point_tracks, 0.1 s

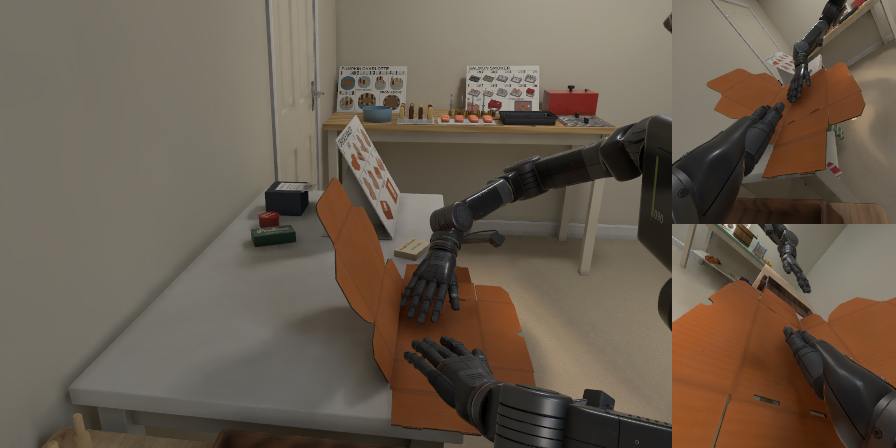R 204 192 1063, -10 99 8, -38 4 -92, 30, tips 56 104 74, 27 144 97, 5 154 102, -18 145 98, -40 123 85. L 168 259 732, -9 70 71, 21 71 -67, 28, tips 56 -104 74, 27 -143 96, 4 -151 106, -18 -145 97, -40 -123 85. Base. Camera 1330, -1 -94 -35
0: (443.6, 259.5, 1.053)
1: (438.8, 315.9, 1.086)
2: (433.7, 320.9, 1.040)
3: (0.056, 0.104, 0.074)
4: (0.027, 0.144, 0.097)
5: (0.005, 0.154, 0.102)
6: (-0.018, 0.145, 0.098)
7: (-0.040, 0.123, 0.085)
10: (481.4, 366.1, 0.647)
11: (462.7, 426.9, 0.716)
12: (449.9, 394.1, 0.748)
13: (0.056, -0.104, 0.074)
14: (0.027, -0.143, 0.096)
15: (0.004, -0.151, 0.106)
16: (-0.018, -0.145, 0.097)
17: (-0.040, -0.123, 0.085)
base: (0.000, 0.000, 0.000)

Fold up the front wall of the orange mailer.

0: (435.4, 255.1, 1.076)
1: (431.9, 310.8, 1.107)
2: (430.6, 315.9, 1.060)
3: (0.056, 0.104, 0.075)
4: (0.027, 0.143, 0.097)
6: (-0.018, 0.144, 0.098)
7: (-0.041, 0.123, 0.085)
10: (502.3, 341.5, 0.682)
11: (480.6, 397.3, 0.757)
12: (467.9, 366.6, 0.787)
15: (0.004, -0.153, 0.102)
